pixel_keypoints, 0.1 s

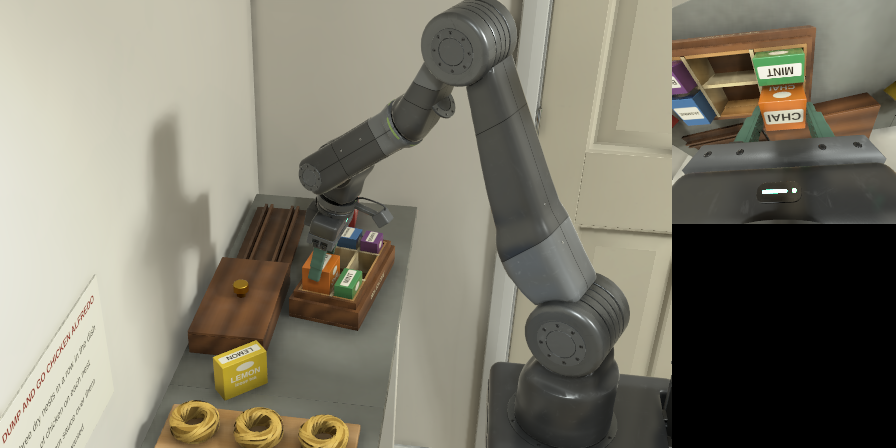R -26 71 1711, -20 80 57, -33 49 -81, 57. Base. Camera 1051, 0 -85 -52

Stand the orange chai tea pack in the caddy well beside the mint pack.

R498491506491555505478587507 B500500500
